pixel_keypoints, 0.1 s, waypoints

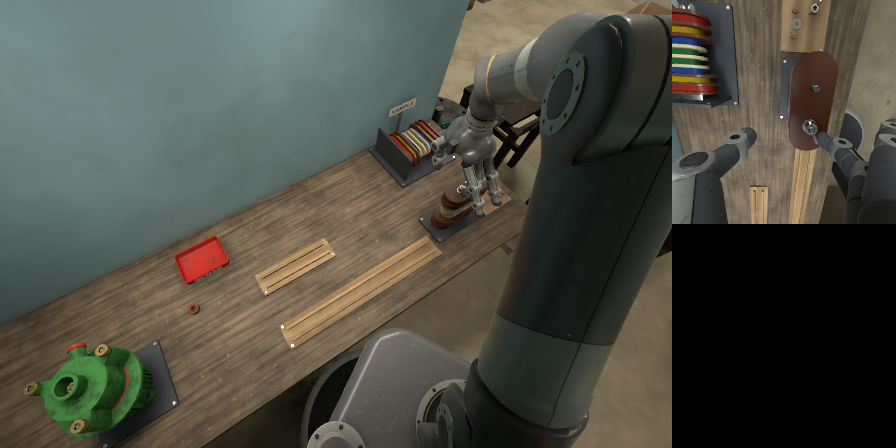R 300 -125 816, 0 50 87, 54 73 -42, 80, tips 0 -49 176, 30 123 159, 0 54 178, -30 125 157. Base. Head 29 60. Camera 847, 0 -50 -87

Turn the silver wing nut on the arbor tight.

R624372507597406504620440508t500500500i500503497m500491499r500500500 B500500500 E498500
